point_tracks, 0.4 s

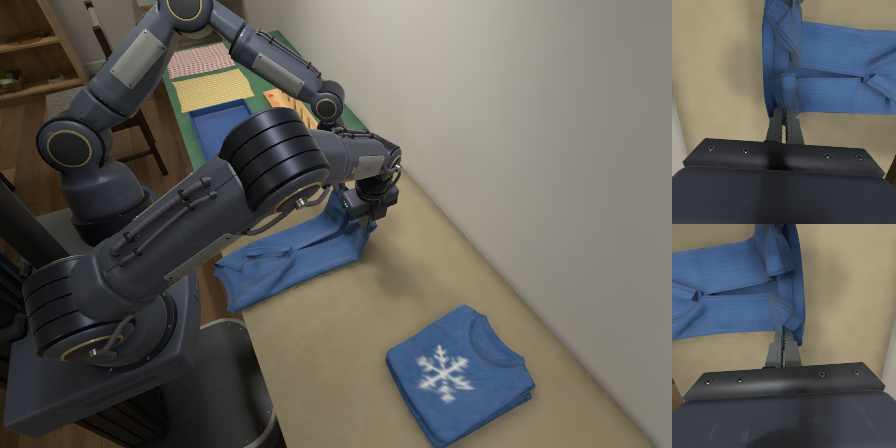R 69 -2 868, -2 53 85, 91 -35 24, 3. L 8 -97 953, 11 74 66, -91 34 -24, 4. Base. Camera 1559, -2 -66 -75
0: (370.2, 190.3, 0.766)
1: (360.4, 223.7, 0.865)
2: (369.2, 220.2, 0.871)
10: (332.7, 142.6, 0.873)
11: (333.6, 186.1, 0.950)
12: (342.4, 183.0, 0.956)
base: (0.000, 0.000, 0.000)

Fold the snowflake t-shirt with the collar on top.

0: (351.6, 185.5, 0.733)
1: (344.6, 220.7, 0.831)
2: (353.0, 217.4, 0.836)
10: (314.7, 136.1, 0.839)
11: (317.9, 181.5, 0.916)
12: (326.6, 178.4, 0.921)
